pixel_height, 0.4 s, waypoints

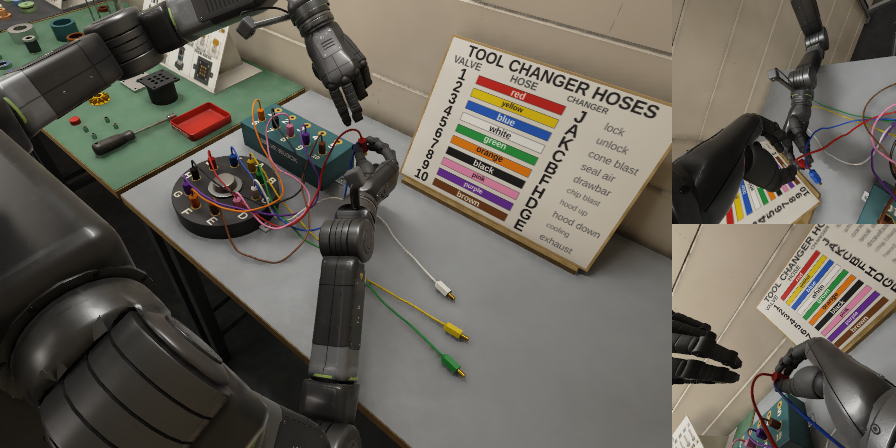R 51 480 647, -34 0 94, 94 1 34, 12, tips 13 39 126, 24 64 126, 7 69 125, -10 43 56, -22 41 51. L 20 402 649, 32 94 12, -35 0 94, 26, tips 15 -26 124, 23 -68 125, 6 -68 125, -10 -40 66, -21 -39 60. Base. Camera 645, 0 73 68, 100 0 0

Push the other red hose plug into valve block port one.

R361146167490499517488t504526491i498487496m499491497r500500501l501500500 L347112239500500500501t500500500m500499500r500500500l500500500 B500500500
